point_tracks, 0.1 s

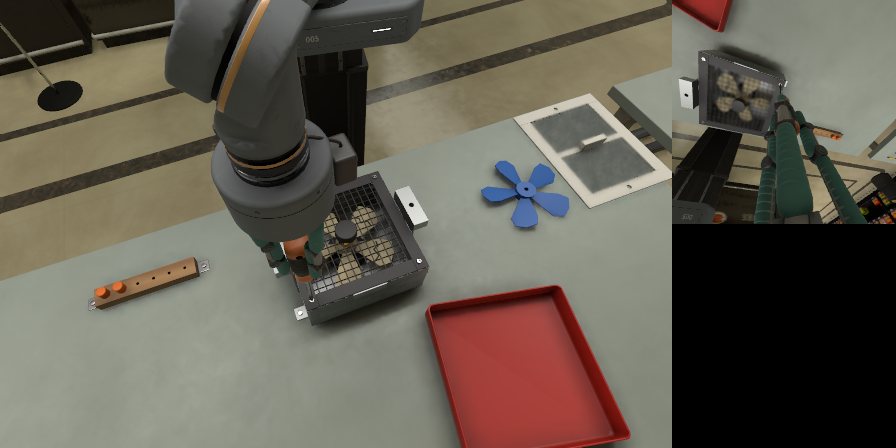R -45 44 480, 4 50 86, -13 86 -49, 31. Base. Camera 687, -4 -50 -86
0: (284.7, 206.2, 0.377)
1: (302.9, 239.8, 0.493)
2: (295.7, 276.4, 0.468)
base: (0.000, 0.000, 0.000)

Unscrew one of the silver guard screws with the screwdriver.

0: (284.5, 207.1, 0.379)
1: (293.8, 244.7, 0.492)
2: (304.9, 272.2, 0.472)
